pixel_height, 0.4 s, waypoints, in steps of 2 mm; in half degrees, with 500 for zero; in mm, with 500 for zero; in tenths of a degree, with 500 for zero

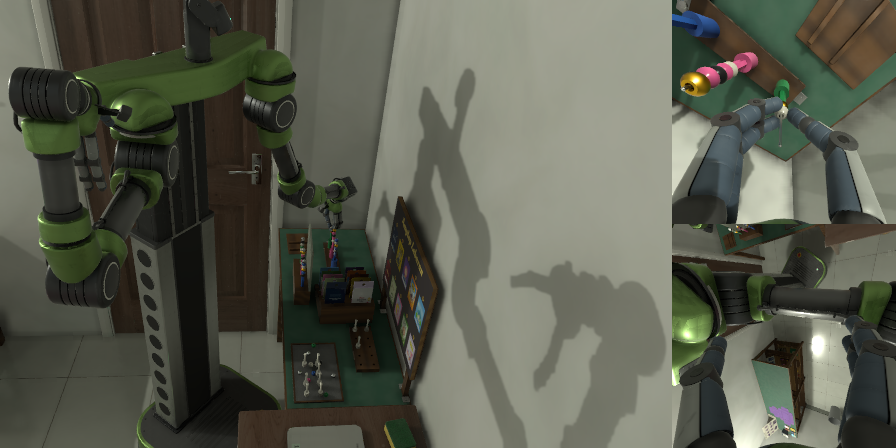R -393 497 909, 1 90 43, 8 42 -90, 126, tips 0 -75 146, 12 74 147, -12 74 147. L 105 1323 1918, 3 100 -1, -65 3 76, 5, tips 0 12 146, 12 -10 147, -12 -11 146. Base. Camera 2165, 5 56 82, 100 -9 0

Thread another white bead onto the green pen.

R101150834500500500500 L331225421500500500498i500501500m500501499 B500500500
